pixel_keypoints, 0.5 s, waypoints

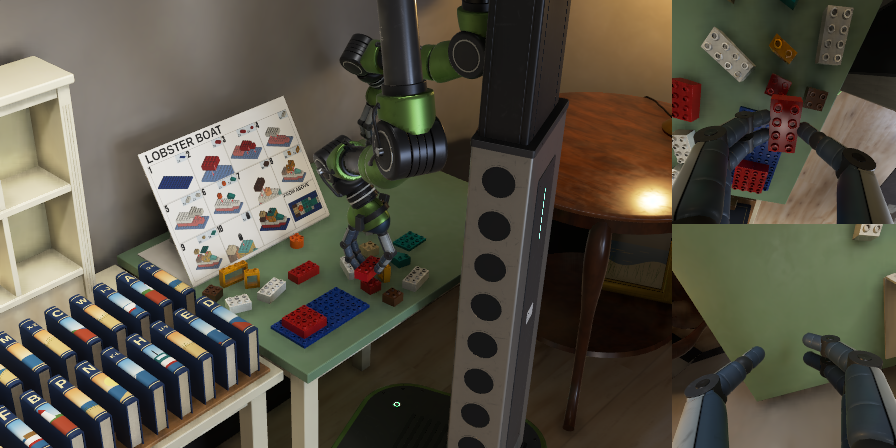R 113 -217 2485, -1 86 51, -85 27 -46, 42, tips 0 -30 146, 12 29 147, -12 29 147. L 67 81 2083, 1 85 53, 85 27 -45, 27, tips 0 22 145, 12 -22 147, -12 -22 147. Base. Camera 1967, 1 -86 -51

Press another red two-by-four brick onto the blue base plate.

R546299500554362499535371501t500500499i500500501m500500501 L499526478502605480491596478t500492498i500508498m500507498 B500500500
